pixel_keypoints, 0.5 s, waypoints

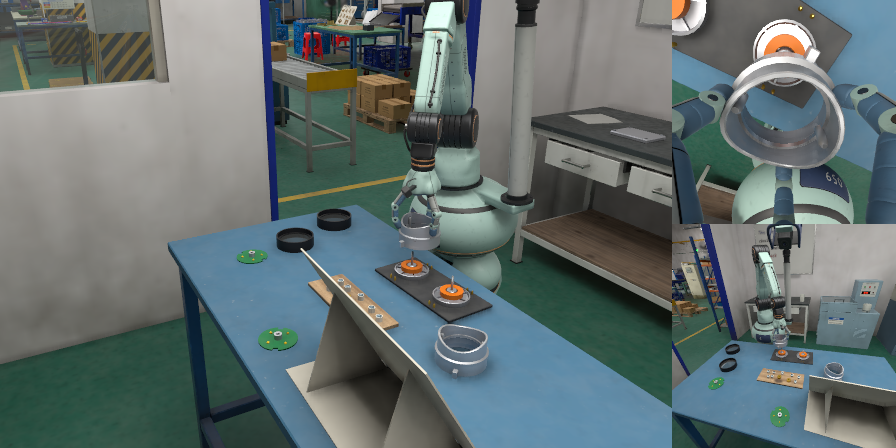R 217 -1 1548, 1 92 39, -47 -34 81, 92, tips 0 -55 147, 46 26 147, -47 27 147. Base. Camera 749, 0 -92 -39

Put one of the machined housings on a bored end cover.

R578443483587520487566500481t500523497i471482494m529484494 B500500500
